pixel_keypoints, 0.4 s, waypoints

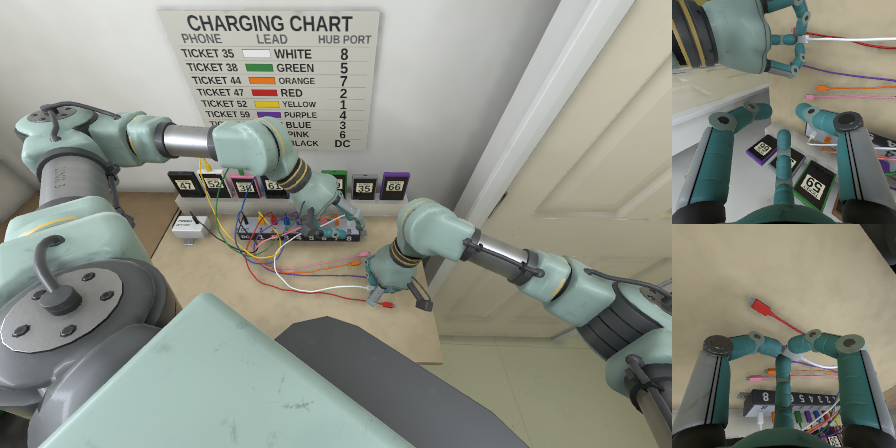R 90 151 596, -24 62 74, -97 -17 -17, 11, tips 0 -12 131, 13 6 133, -13 6 133. L 28 1 550, 61 52 60, -69 71 9, 32, tips 0 24 147, 21 -12 147, -21 -12 147. Base. Head 33 50. Camera 601, 0 -64 -77

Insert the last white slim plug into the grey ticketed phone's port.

R590515545552554518546550512t500500501i494498497m506499497 L501448495527513497546484496t500500500i500500500m500500500 B500500500 E499500
